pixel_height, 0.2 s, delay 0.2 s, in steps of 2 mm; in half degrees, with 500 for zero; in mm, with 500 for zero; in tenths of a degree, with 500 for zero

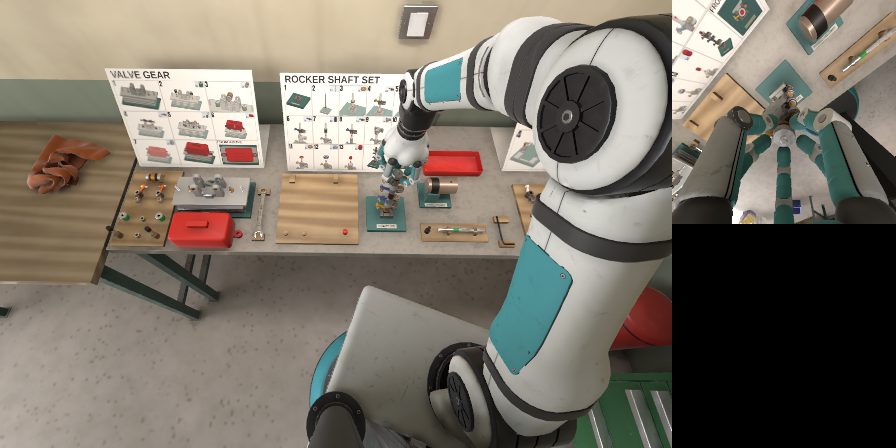R 156 656 462, -1 100 -1, -12 -1 -99, 33, tips 0 -25 146, 23 -7 146, 14 20 146, -15 20 147, -23 -8 147. Base. Camera 1705, 0 90 44, 100 0 0

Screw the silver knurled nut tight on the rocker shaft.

R397172524500500500492t500504501i496501501m498497501r503495500l505502500 B500500500
